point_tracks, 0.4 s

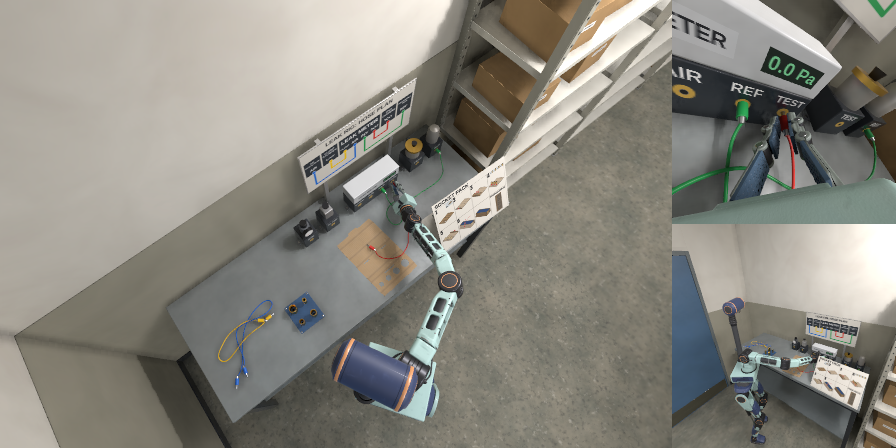R 298 -187 2003, -16 -66 74, 56 -67 -48, 14. Base. Camera 2737, -6 -38 -92
0: (401.6, 200.4, 1.915)
1: (392.6, 188.0, 2.011)
2: (397.0, 183.0, 1.995)
base: (0.000, 0.000, 0.000)

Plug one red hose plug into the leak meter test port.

0: (399.9, 198.6, 1.919)
1: (392.0, 185.3, 2.012)
2: (394.5, 182.4, 2.002)
